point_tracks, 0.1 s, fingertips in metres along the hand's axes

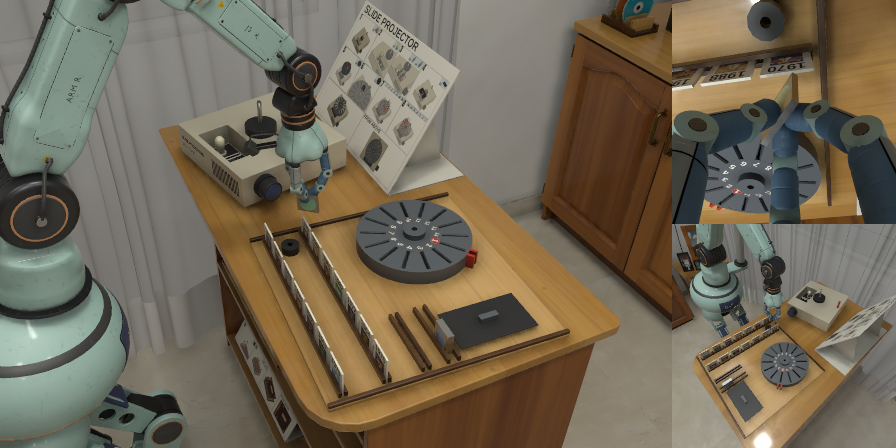R -54 -59 1369, 7 79 61, 31 -60 74, 2, tips 0 -11 146, 6 5 145, -6 5 145. Base. Camera 918, 0 -79 -61
0: (299.5, 136.1, 1.296)
1: (303.9, 194.9, 1.360)
2: (307.9, 188.2, 1.377)
3 thumb: (0.000, -0.011, 0.146)
4 index: (0.006, 0.005, 0.145)
5 middle: (-0.006, 0.005, 0.145)
base: (0.000, 0.000, 0.000)

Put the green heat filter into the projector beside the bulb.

0: (283.2, 122.2, 1.327)
1: (289.8, 179.8, 1.392)
2: (291.9, 173.8, 1.408)
3 thumb: (0.000, -0.001, 0.141)
4 index: (-0.005, -0.002, 0.138)
5 middle: (0.004, -0.002, 0.138)
